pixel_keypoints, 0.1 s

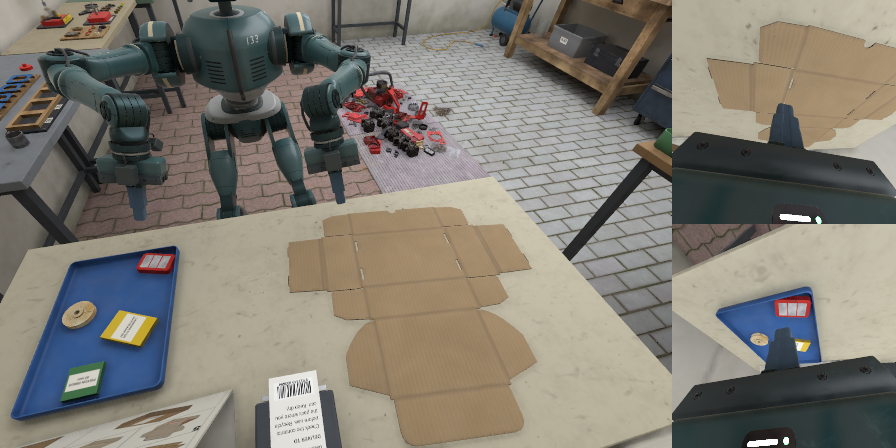R -417 -21 686, -11 91 40, 98 2 21, 0. L 9 -60 729, 19 88 43, 98 -20 -3, 0. Base. Camera 618, 1 -68 -73

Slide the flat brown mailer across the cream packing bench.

R297400500 L493381500508457500498461500 B519531500
